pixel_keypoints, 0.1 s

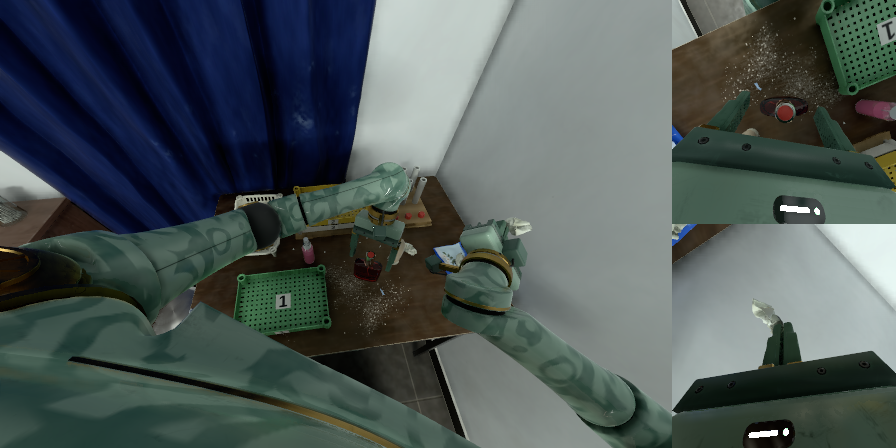R 322 9 440, 63 -47 62, -52 -85 -12, 2. L 91 91 590, -12 85 51, -89 -33 33, 90. Base. Head 24 53. Camera 637, 0 -61 -79

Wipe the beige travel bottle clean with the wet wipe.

R649558500665514501659496500 L550482470521526495555561454 B500500500
